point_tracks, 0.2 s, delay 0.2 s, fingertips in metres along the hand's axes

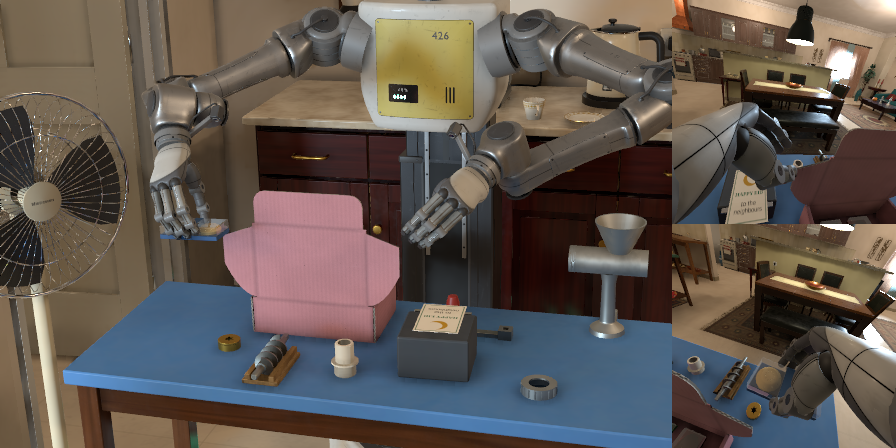R -242 -1 1923, 39 91 16, -32 30 -90, 48, tips 13 18 134, 25 82 135, 7 82 135, -11 82 131. L 132 9 1874, -71 68 20, 12 -16 98, 27, tips 15 -29 134, 25 -72 136, 7 -73 136, -11 -73 131. Base. Camera 854, -4 -94 -33
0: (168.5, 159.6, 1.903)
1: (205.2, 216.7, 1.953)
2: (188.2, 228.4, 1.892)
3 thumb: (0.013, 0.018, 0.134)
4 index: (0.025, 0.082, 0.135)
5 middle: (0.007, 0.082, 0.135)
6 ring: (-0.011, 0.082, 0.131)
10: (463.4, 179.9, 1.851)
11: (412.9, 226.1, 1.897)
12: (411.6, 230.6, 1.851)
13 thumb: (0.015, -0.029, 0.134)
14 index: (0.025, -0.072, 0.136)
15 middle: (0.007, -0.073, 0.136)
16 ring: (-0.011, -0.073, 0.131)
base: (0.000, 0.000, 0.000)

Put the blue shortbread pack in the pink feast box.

0: (193.6, 132.0, 1.977)
1: (227.4, 188.6, 2.019)
2: (215.4, 196.4, 1.971)
3 thumb: (0.013, 0.028, 0.133)
4 index: (0.024, 0.077, 0.135)
5 middle: (0.007, 0.080, 0.135)
6 ring: (-0.011, 0.081, 0.131)
10: (463.3, 179.7, 1.851)
11: (412.9, 225.9, 1.898)
12: (411.5, 230.5, 1.851)
